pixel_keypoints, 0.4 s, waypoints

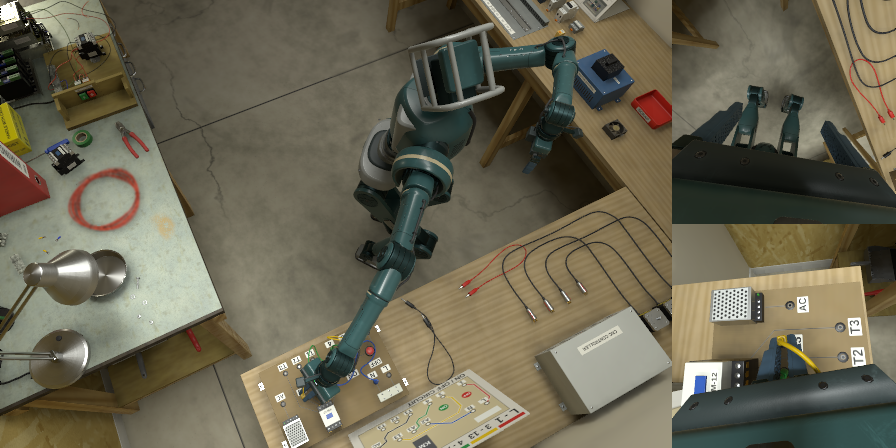R -88 491 1376, -47 62 62, -58 -75 31, 11. L 609 -217 1497, -1 40 92, -34 86 -38, 110. Base. Camera 1532, 1 -40 -92

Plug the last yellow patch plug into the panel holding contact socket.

R487726500471757501467749499 L708363500 B500500500
